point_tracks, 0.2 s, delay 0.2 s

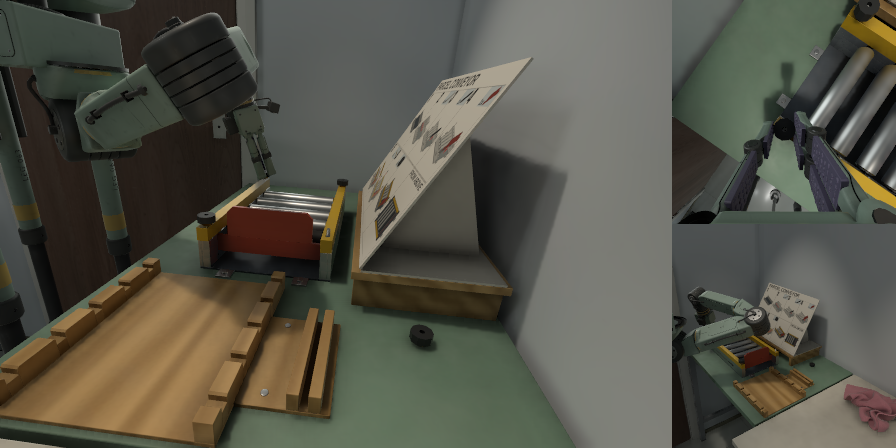R -180 -137 802, 22 84 50, 48 35 -80, 25. Base. Camera 268, 7 -93 -36
0: (244.6, 118.2, 0.742)
1: (259.1, 165.2, 0.820)
2: (264.7, 169.1, 0.784)
base: (0.000, 0.000, 0.000)

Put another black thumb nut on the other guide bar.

0: (244.6, 118.2, 0.742)
1: (258.1, 164.6, 0.826)
2: (265.7, 169.8, 0.778)
